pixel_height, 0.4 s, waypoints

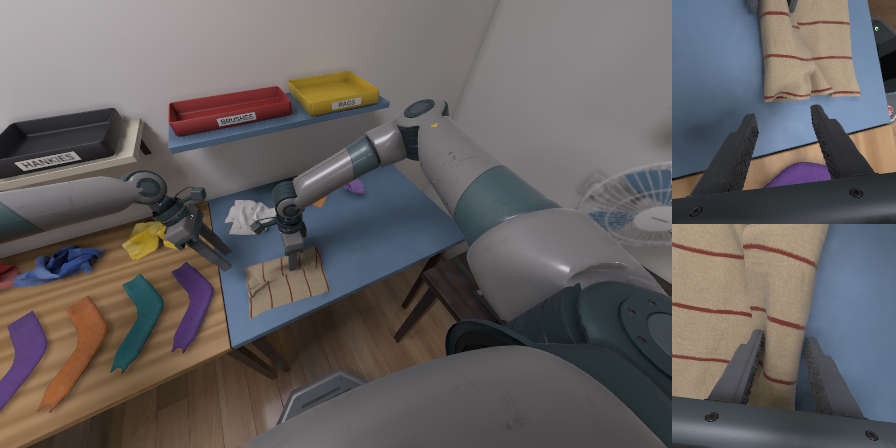R -146 632 387, -12 99 -5, -35 0 94, 45. L -316 554 345, 38 92 -11, 36 -26 -90, 59. Base. Head -23 49. Camera 650, 0 76 65, 100 0 0

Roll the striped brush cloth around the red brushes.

R290259018500500500491 L225257097
